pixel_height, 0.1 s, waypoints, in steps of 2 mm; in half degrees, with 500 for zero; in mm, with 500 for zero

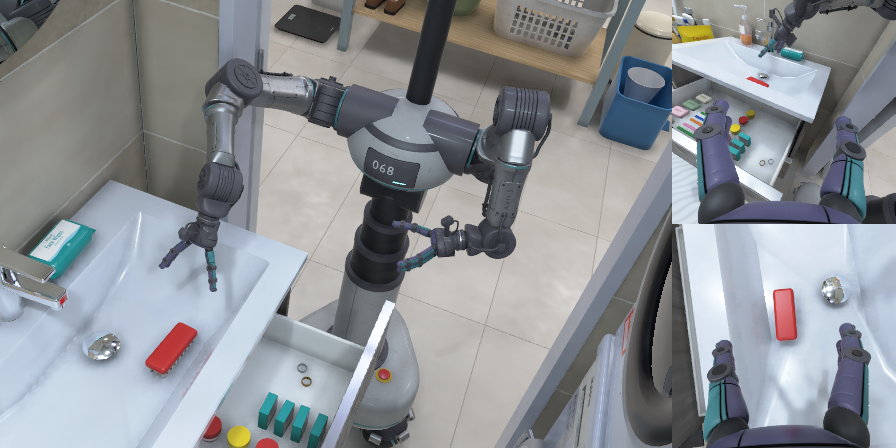R -139 937 816, -24 84 -49, -90 0 44, 83, tips 0 -51 96, 8 50 97, -8 50 97. L 228 880 878, -98 22 -2, -4 -7 100, 83, tips 0 50 96, 8 -49 97, -8 -49 97. Camera 1881, 9 69 72, 99 -13 0

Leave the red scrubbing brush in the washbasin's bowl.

done
